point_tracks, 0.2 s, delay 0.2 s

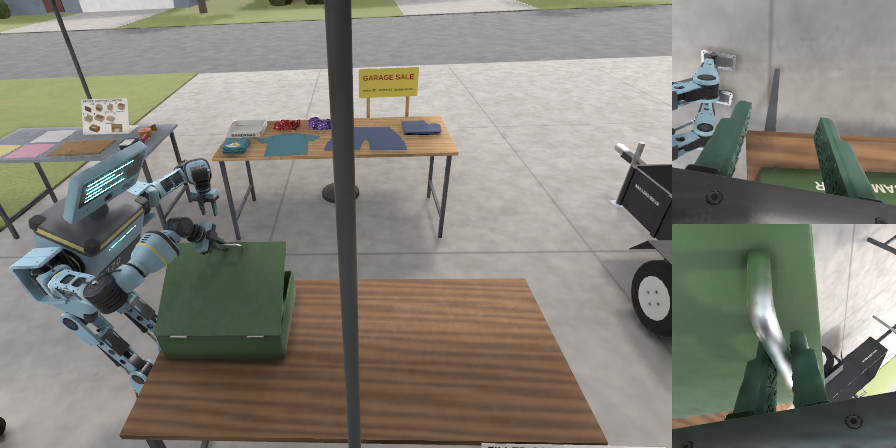R -427 87 1570, 55 38 74, 1 -89 45, 12. L -596 -53 1924, 4 83 56, 98 8 -20, 51. Base. Camera 1265, -5 -83 -56
0: (199.0, 234.5, 1.481)
1: (223.4, 249.5, 1.563)
2: (224.5, 241.9, 1.578)
10: (202.9, 189.6, 1.857)
11: (215.5, 212.3, 1.917)
12: (201.8, 211.2, 1.931)
base: (0.000, 0.000, 0.000)

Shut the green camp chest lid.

0: (205.9, 236.8, 1.551)
1: (227.9, 254.7, 1.622)
2: (229.1, 248.9, 1.639)
10: (202.7, 189.5, 1.857)
11: (215.4, 212.3, 1.917)
12: (201.7, 211.2, 1.931)
